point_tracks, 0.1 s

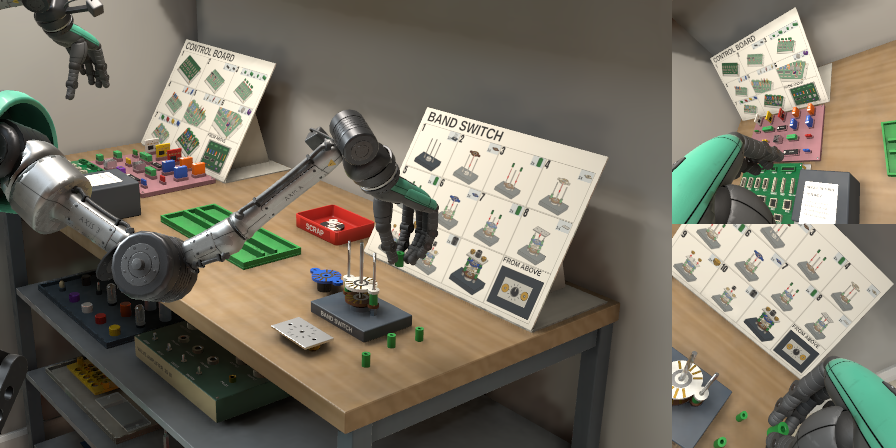R 92 42 1414, -1 94 34, 76 -21 61, 4, tips 15 36 125, 21 55 126, 4 55 126, -13 48 122, -28 50 109. L -482 -265 1868, -1 94 34, -32 32 -89, 96, tips 15 12 123, 21 -106 124, 4 -106 125, -13 -107 122, -28 -104 102. Base. Camera 1525, 1 -94 -34
0: (400.1, 173.3, 1.373)
1: (391.7, 253.4, 1.406)
2: (403.4, 249.7, 1.421)
3: (0.015, 0.036, 0.125)
4: (0.021, 0.055, 0.126)
5: (0.004, 0.055, 0.126)
6: (-0.013, 0.048, 0.122)
7: (-0.028, 0.050, 0.109)
10: (81.1, 24.0, 1.827)
11: (69.3, 92.6, 1.816)
12: (102.1, 80.8, 1.919)
13: (0.015, 0.012, 0.123)
14: (0.021, -0.106, 0.124)
15: (0.004, -0.106, 0.125)
16: (-0.013, -0.107, 0.122)
17: (-0.028, -0.104, 0.102)
base: (0.000, 0.000, 0.000)

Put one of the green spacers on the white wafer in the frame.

0: (380.7, 158.7, 1.414)
1: (374.1, 236.8, 1.449)
2: (383.4, 233.6, 1.462)
3: (0.015, 0.045, 0.122)
4: (0.020, 0.050, 0.124)
5: (0.004, 0.050, 0.124)
10: (81.2, 24.1, 1.827)
11: (69.4, 92.6, 1.817)
12: (102.2, 80.9, 1.920)
